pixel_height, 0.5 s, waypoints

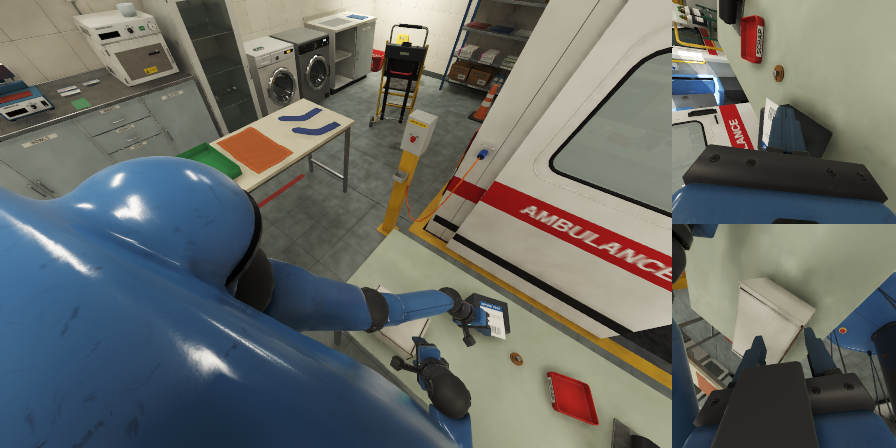R 247 768 100, 8 89 45, -2 46 -89, 56. L 516 833 172, 75 61 -27, -57 79 22, 0. Base. Camera 920, 0 80 60, 100 0 0

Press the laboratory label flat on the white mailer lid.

R417350152500500500500 L493329140500501501501 B500500500
